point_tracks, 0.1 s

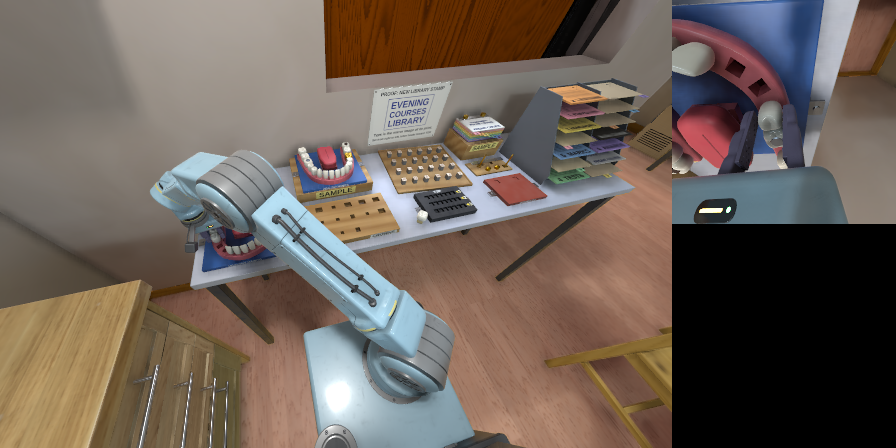R -391 43 696, -2 63 78, -91 31 -27, 30. Base. Head -14 51. Camera 1534, 0 -63 -78
0: (190.4, 211.0, 0.602)
1: (217.6, 234.3, 0.702)
2: (200.6, 239.6, 0.689)
base: (0.000, 0.000, 0.000)
head: (-0.251, 0.890)

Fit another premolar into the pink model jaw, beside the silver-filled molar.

0: (187.8, 204.2, 0.584)
1: (216.2, 229.1, 0.684)
2: (198.6, 234.4, 0.670)
